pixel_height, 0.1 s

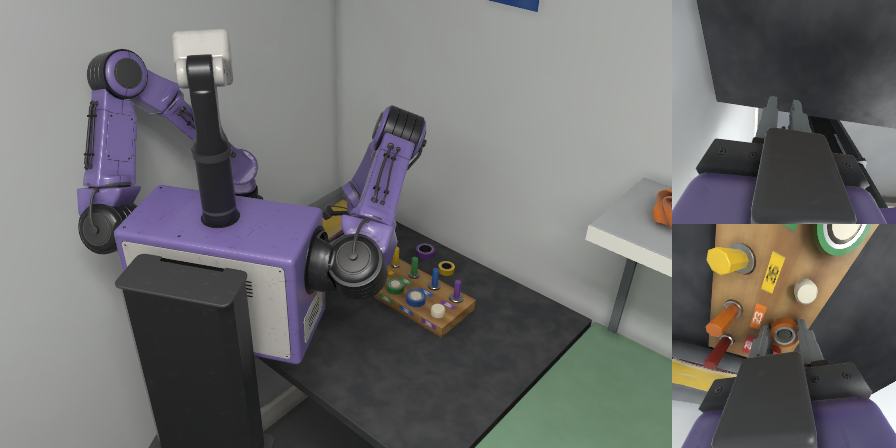R 44 1107 1417, 0 100 1, -17 1 -99, 38. L -227 991 1351, 0 100 0, 71 0 -70, 20. Base. Camera 1159, -1 57 82, 100 2 0

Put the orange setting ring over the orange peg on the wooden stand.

R359263046500500500492 L247241168 B500500500
